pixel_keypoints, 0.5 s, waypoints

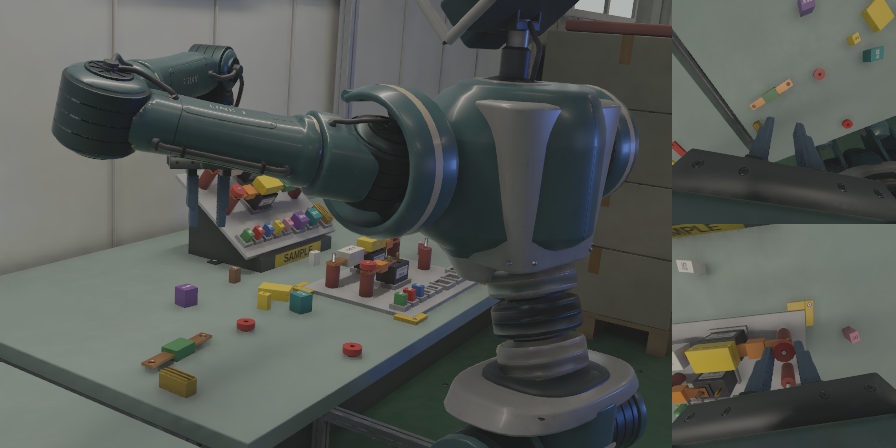R 121 11 1683, -6 97 24, 43 -19 88, 29. L -182 -9 1155, -7 97 23, 95 -1 30, 28. Base. Camera 480, 7 -97 -24

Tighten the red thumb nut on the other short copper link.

R562421500553507510562506490 L374363500 B500500500
